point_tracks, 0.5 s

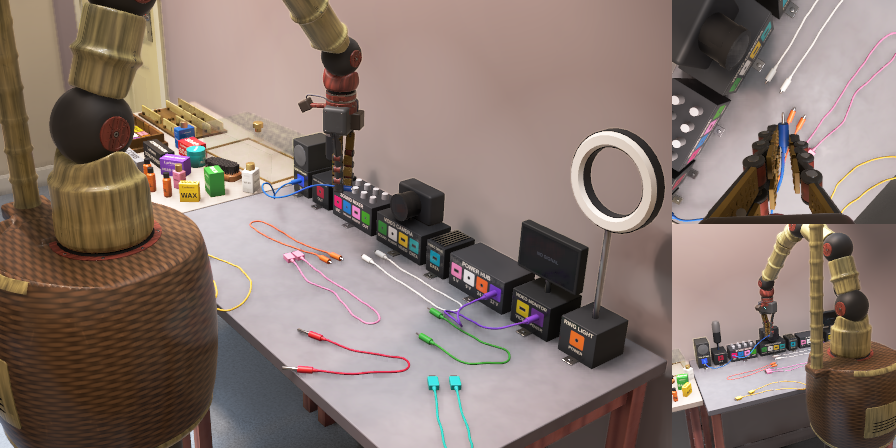R 10 -90 1870, 0 91 42, -33 40 -86, 11. Base. Camera 1697, 0 -90 -43
0: (339.9, 128.5, 1.820)
1: (341.9, 178.8, 1.883)
2: (337.3, 183.9, 1.857)
base: (0.000, 0.000, 0.000)

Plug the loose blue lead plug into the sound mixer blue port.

0: (328.4, 129.3, 1.945)
1: (326.2, 177.4, 2.004)
2: (330.2, 180.3, 1.988)
